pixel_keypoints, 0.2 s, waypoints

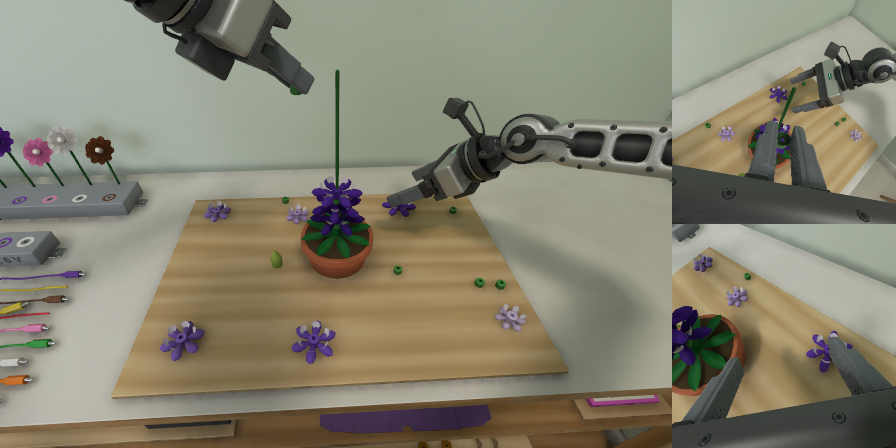R 130 -68 587, -60 21 77, 58 -54 61, 88. L -45 -160 354, 53 15 83, 69 48 -53, 14. Base. Head -11 42. Camera 461, 0 -74 -67

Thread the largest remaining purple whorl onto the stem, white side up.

R627403581558456576584417566 L384125500485250501467242495 B500500500
